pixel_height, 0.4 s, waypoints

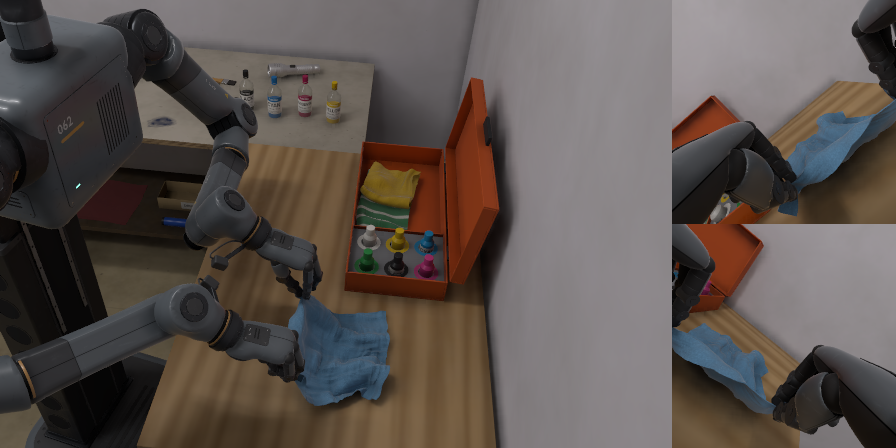R -46 920 642, 25 97 0, 97 -25 -7, 0, tips 15 40 124, 24 52 125, 6 46 124, -14 43 56. L -23 924 824, 24 97 -2, -96 24 14, 0, tips 16 -36 125, 24 -51 125, 6 -49 125, -14 -43 57. Base. Camera 1027, 3 67 74, 100 -4 0

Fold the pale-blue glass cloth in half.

R271376081500500494500t503519493i499488495m500494496r500500500 L289297076499500495500t503475490i499512495m500511494r500501501 B500500500
